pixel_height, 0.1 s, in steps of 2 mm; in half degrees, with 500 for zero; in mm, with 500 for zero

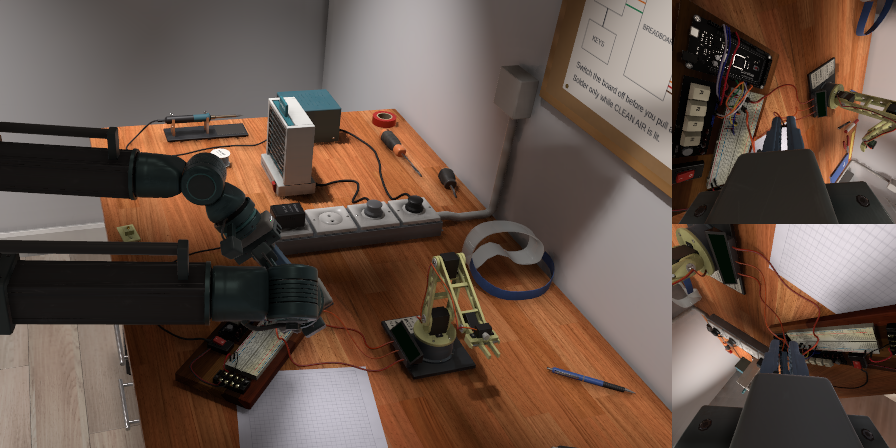R 24 761 927, 11 71 70, -82 46 -34, 13. L 6 775 1004, 64 77 -8, 77 -63 9, 7. Camera 1619, 5 54 84, 100 -9 0

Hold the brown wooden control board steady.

R301319427496491487500 L296290422510515498493
